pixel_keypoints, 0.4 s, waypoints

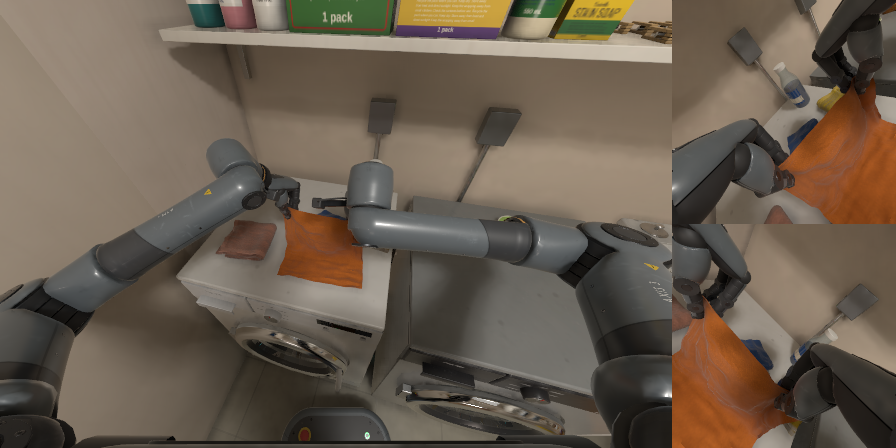R 42 0 579, -1 70 72, 4 -72 70, 0, tips 16 40 123, 24 50 125, 6 49 125, -13 48 121. L -124 -32 608, 0 71 71, -52 61 -60, 0, tips 16 -38 124, 24 -52 125, 6 -51 125, -13 -47 121. Base. Head 0 46. Camera 1416, 0 -70 -72

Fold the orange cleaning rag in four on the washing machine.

R519448577516504567516495565t504526488i499483492m500491495r500501500 L452431570456487562461481560t505470487i498519491m500510494r499499500 B500500500
